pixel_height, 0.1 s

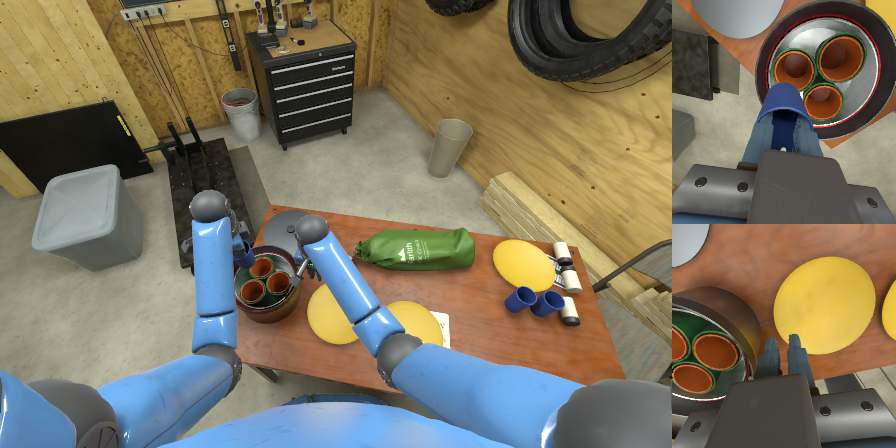R -56 757 370, -1 100 1, 96 1 -27, 13. L -267 690 410, -2 99 12, 39 12 -91, 26. Base. Head 0 54. Camera 927, 0 81 59, 100 0 0

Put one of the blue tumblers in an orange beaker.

R340275165499490499500 L249245232496529501503 B500500500
